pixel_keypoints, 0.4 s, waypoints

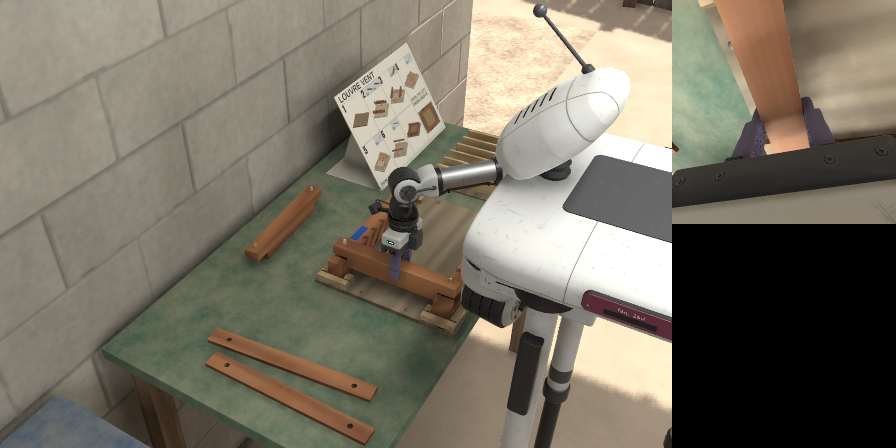R 150 107 1668, 0 85 52, 54 -44 72, 40. Base. Camera 1171, -4 -80 -60

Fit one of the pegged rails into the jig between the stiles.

R565504501562572511566565494
